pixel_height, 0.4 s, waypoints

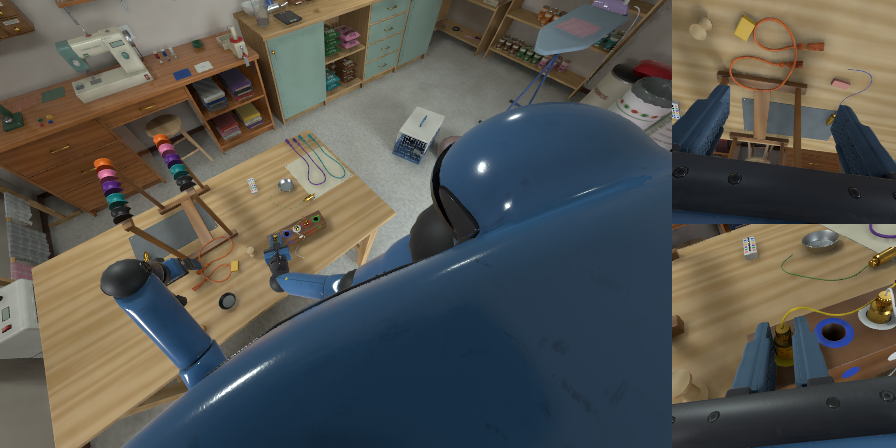R -254 861 393, -27 34 90, 96 -1 29, 20. L -459 653 178, -20 94 28, -81 0 -58, 94. Camera 937, 0 88 47, 100 0 0

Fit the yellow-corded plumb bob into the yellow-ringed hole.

R275237076500500500533 L179274284
